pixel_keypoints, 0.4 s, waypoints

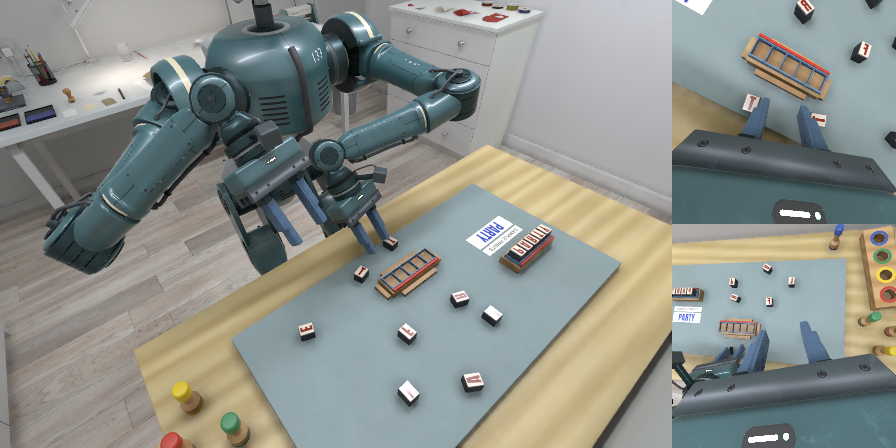R -44 4 514, 53 81 25, -61 57 -55, 45. L 86 36 735, 51 81 29, -60 57 -56, 40. Base. Camera 1406, -6 -73 -69

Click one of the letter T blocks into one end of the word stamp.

R422399500 L513469527532551527546526526 B500500500
